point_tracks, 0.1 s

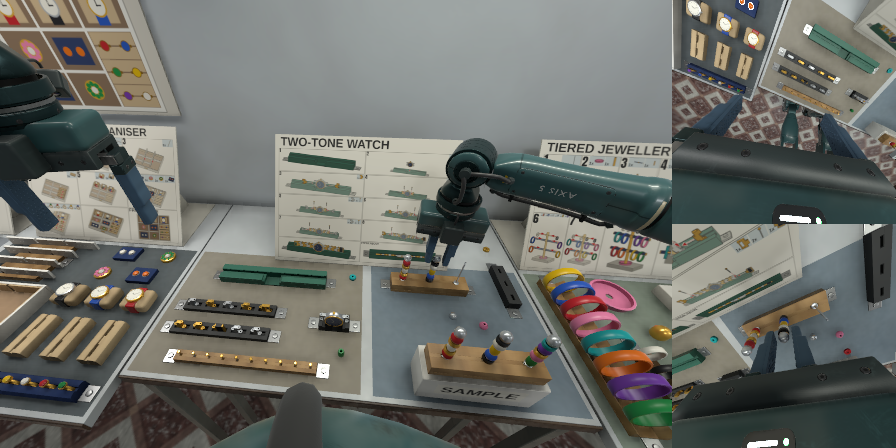R 206 68 529, 0 77 64, 96 17 -21, 23. L -300 -10 326, -1 76 65, 99 -7 9, 110. Base. Camera 491, 0 -77 -64
0: (453.4, 208.9, 0.453)
1: (425.4, 254.3, 0.534)
2: (447.4, 258.5, 0.525)
10: (21.2, 116.5, 0.249)
11: (150.3, 211.6, 0.332)
12: (38.4, 218.5, 0.320)
base: (0.000, 0.000, 0.000)

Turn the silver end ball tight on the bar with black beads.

0: (453.4, 208.9, 0.452)
1: (426.5, 257.8, 0.526)
2: (446.1, 254.9, 0.532)
10: (21.5, 116.8, 0.249)
11: (150.4, 211.7, 0.332)
12: (38.7, 218.7, 0.321)
